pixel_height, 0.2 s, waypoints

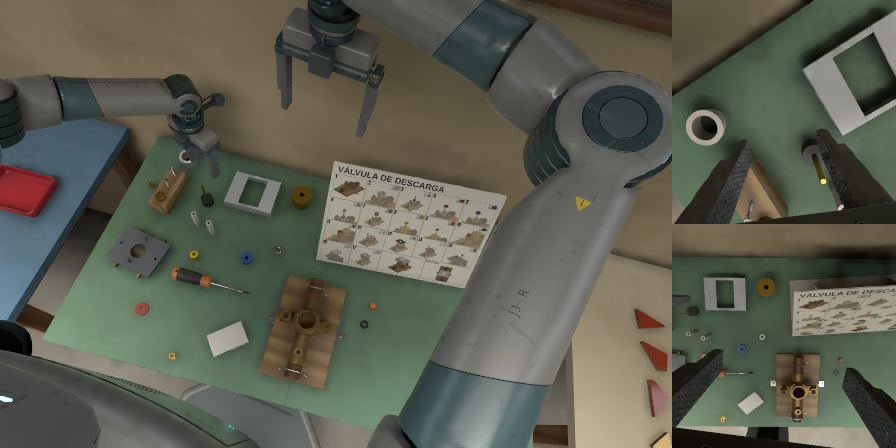R 32 529 475, 0 100 0, 93 0 -37, 128. L -268 936 629, 0 100 -1, 79 -1 -61, 70. Base. Camera 1037, 9 89 45, 100 -10 0

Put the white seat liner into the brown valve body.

R345149453499500500500 L190154074501500500500 B500500500
